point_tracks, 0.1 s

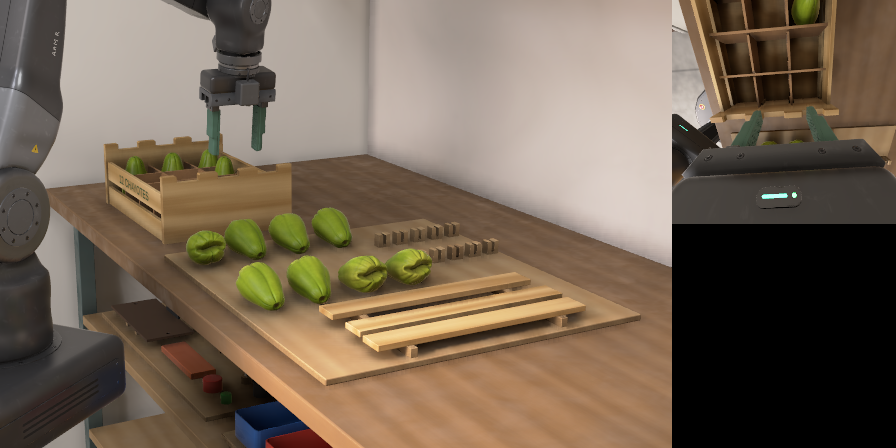R -160 -127 1788, -7 92 38, 87 -13 48, 64. Camera 505, 1 -96 -27
0: (237.5, 70.2, 1.743)
1: (210.4, 145.9, 1.768)
2: (258.2, 141.0, 1.808)

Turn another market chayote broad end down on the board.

0: (244.2, 78.0, 1.679)
1: (215.0, 155.7, 1.707)
2: (264.2, 150.2, 1.748)
